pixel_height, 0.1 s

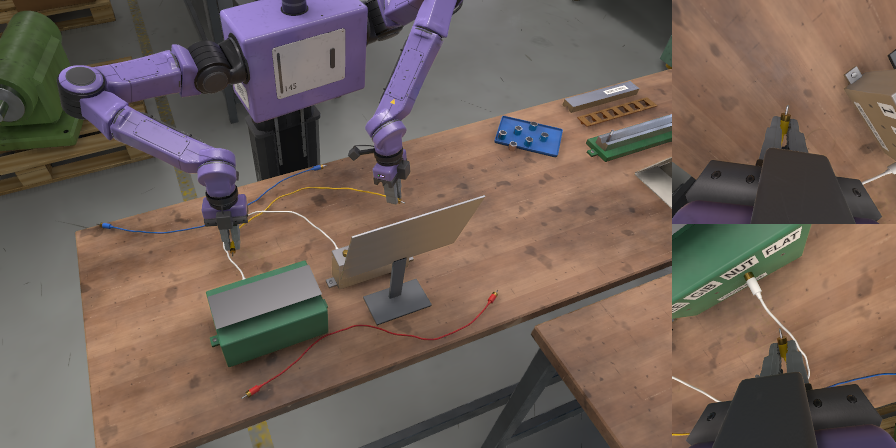R -252 980 784, 3 99 -17, -99 1 -10, 12. L 139 992 942, 15 98 -8, -47 1 -88, 12. Base. Camera 1069, -1 76 65, 100 1 0

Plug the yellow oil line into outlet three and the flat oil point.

R222253081499488501488 L376203077500528500488 B500500500
